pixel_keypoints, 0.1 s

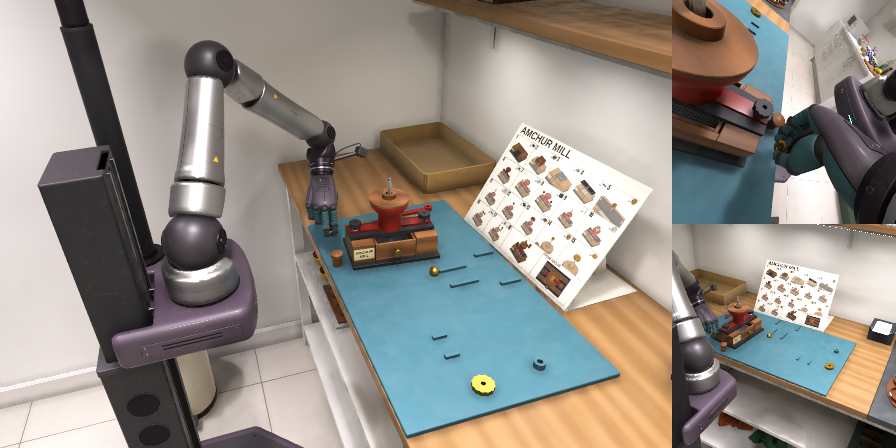R -13 13 1291, 6 86 51, 0 51 -86, 12, tips 15 32 124, 24 59 126, 6 59 125, -10 41 57, -22 42 52. Base. Camera 748, -5 -86 -51

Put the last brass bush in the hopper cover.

R493400468496464465497470473t501518494i498491497m500491496r500502499l500500500 B500500500
